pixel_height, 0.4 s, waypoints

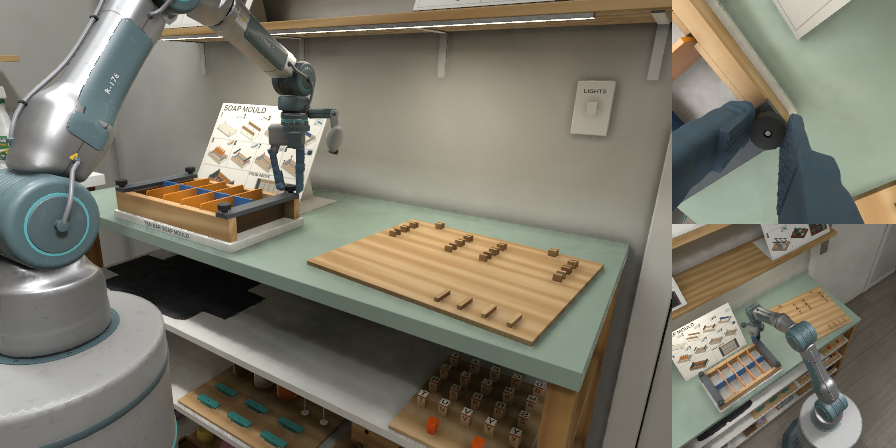R -94 262 1114, 0 100 0, 100 0 4, 25. Base. Camera 359, 0 30 95, 100 -1 0

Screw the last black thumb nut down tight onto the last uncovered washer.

R295186098500539500475 B500500500
